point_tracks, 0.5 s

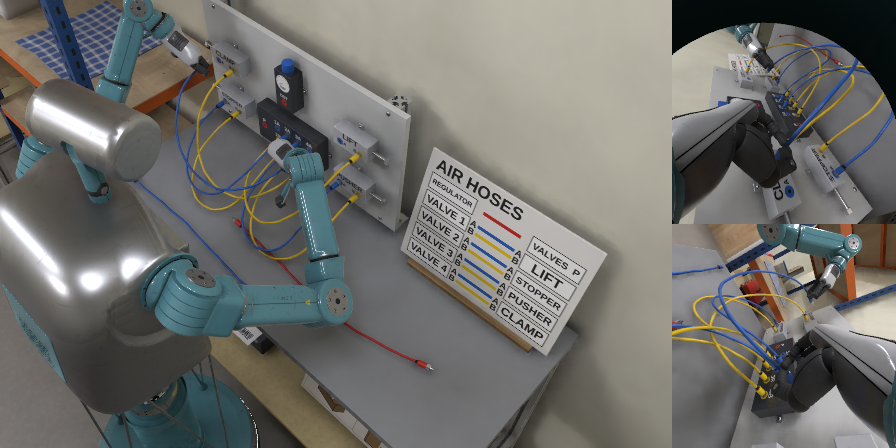R -113 -144 1592, 15 18 97, -63 -74 23, 0, tips 18 37 107, 19 54 108, 7 45 62. L -345 -392 1683, 22 25 94, -78 -54 32, 0, tips 17 -37 107, 19 -53 109, 6 -45 63. Base. Camera 1337, 0 -64 -77
0: (276.8, 148.8, 1.476)
1: (290.8, 166.4, 1.590)
2: (285.8, 160.4, 1.595)
3: (0.018, 0.037, 0.107)
4: (0.019, 0.054, 0.108)
5: (0.007, 0.045, 0.062)
10: (178.9, 45.4, 1.570)
11: (196.8, 67.4, 1.686)
12: (202.4, 71.1, 1.680)
13: (0.017, -0.037, 0.107)
14: (0.019, -0.053, 0.109)
15: (0.006, -0.045, 0.063)
base: (0.000, 0.000, 0.000)

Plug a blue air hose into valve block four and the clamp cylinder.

0: (276.4, 146.6, 1.507)
1: (290.0, 163.9, 1.622)
2: (285.0, 158.1, 1.626)
3: (0.018, 0.042, 0.104)
4: (0.020, 0.049, 0.106)
10: (177.4, 41.3, 1.589)
11: (193.9, 65.3, 1.704)
12: (199.4, 68.9, 1.698)
13: (0.019, -0.042, 0.105)
14: (0.020, -0.048, 0.106)
